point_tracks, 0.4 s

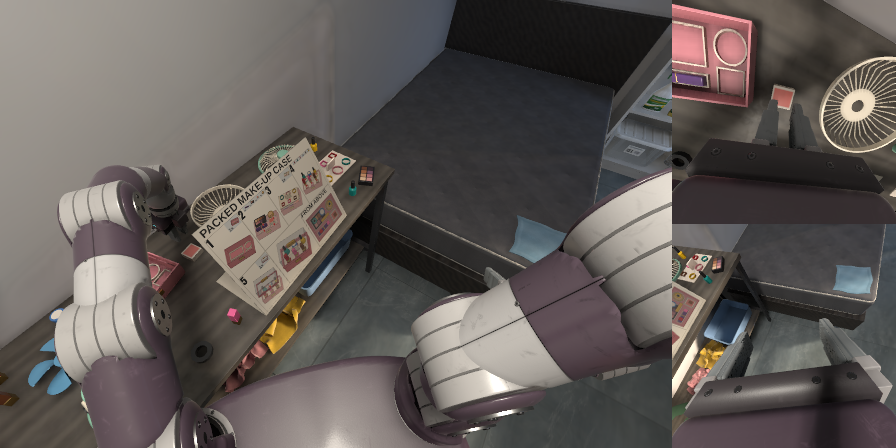R 357 109 587, 11 -19 98, 99 11 -9, 94. L -447 26 846, -15 55 82, 37 -73 57, 20. Base. Head -12 51. Camera 789, 0 -62 -78
0: (552.6, 306.6, 0.470)
1: (486.0, 274.7, 0.592)
2: (546.4, 281.9, 0.582)
10: (164.5, 207.1, 0.748)
11: (182.5, 227.1, 0.857)
12: (173.1, 237.6, 0.835)
base: (0.000, 0.000, 0.000)
head: (-0.217, 0.899)

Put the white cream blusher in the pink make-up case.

0: (552.5, 306.6, 0.470)
1: (485.9, 274.7, 0.592)
2: (546.4, 281.9, 0.582)
10: (165.6, 206.3, 0.750)
11: (183.4, 226.6, 0.859)
12: (173.4, 236.7, 0.836)
base: (0.000, 0.000, -0.001)
